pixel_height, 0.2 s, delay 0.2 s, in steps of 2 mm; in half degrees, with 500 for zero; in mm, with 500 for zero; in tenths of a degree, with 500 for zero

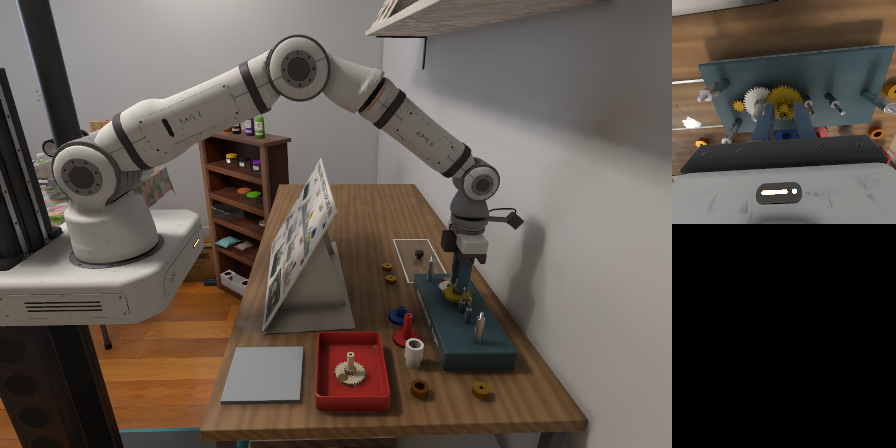R 260 431 708, -1 100 0, 1 0 -100, 26. Base. Camera 1324, 0 39 92, 100 -1 0

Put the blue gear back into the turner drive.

R453256477500500500500 B500500500
